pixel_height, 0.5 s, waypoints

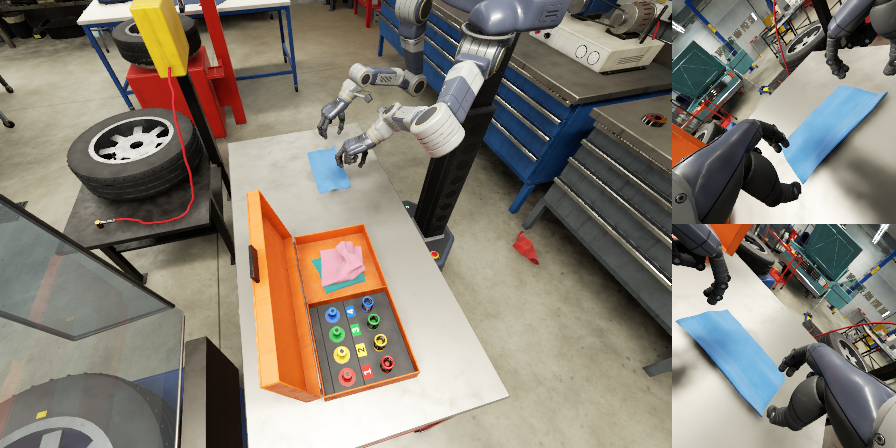R -24 720 1067, -10 99 -5, -85 -11 -52, 53, tips 15 13 124, 24 81 126, 6 81 126, -10 40 66, -22 39 60. L 48 719 875, -12 99 -1, 99 12 2, 53, tips 15 -13 124, 24 -81 126, 6 -81 125, -10 -40 66, -21 -39 60. Base. Camera 817, -1 77 63, 100 1 0

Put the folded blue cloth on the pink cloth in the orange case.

R323133097502462496502t500499500i500501500m500500500r500500500l500500500 L350163097499539495502t500501500i500499500m500499500r500500500l500500500 B500500500
